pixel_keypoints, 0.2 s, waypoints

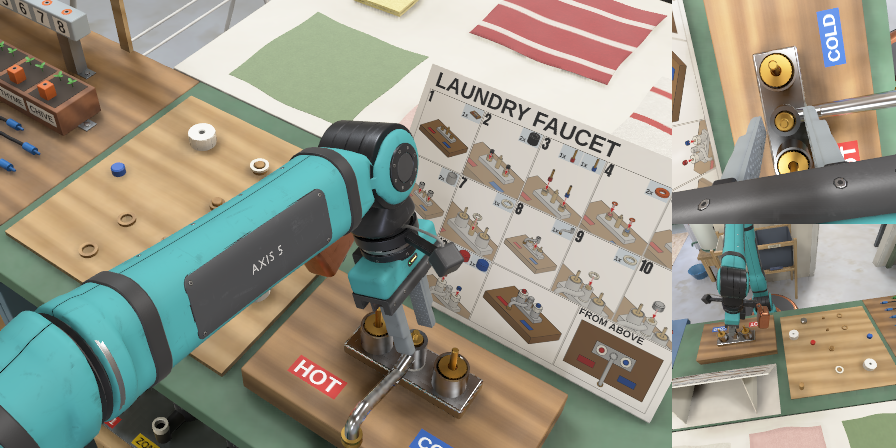R 90 121 926, 26 81 52, -55 57 -61, 38. Camera 873, 0 -69 -72

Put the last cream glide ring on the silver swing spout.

R540463490578569492550620489
